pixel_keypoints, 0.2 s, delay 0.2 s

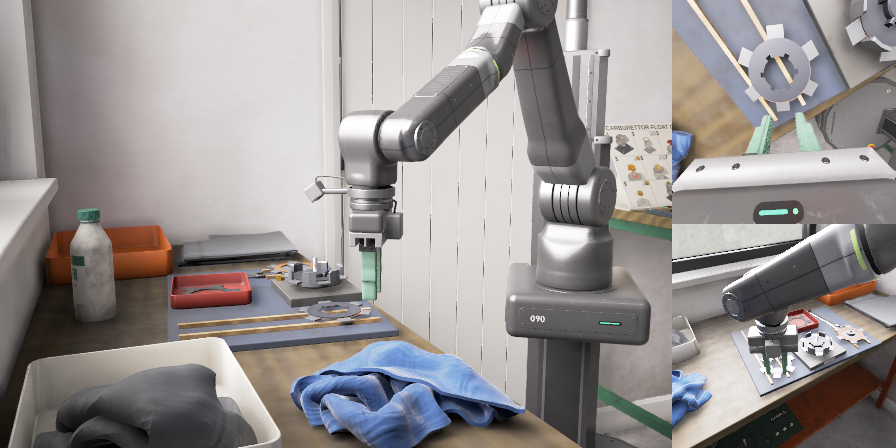R 53 95 992, 1 99 16, 21 -16 96, 30. Camera 312, -1 -99 -16

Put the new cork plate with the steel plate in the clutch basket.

R534491501531618499537603503
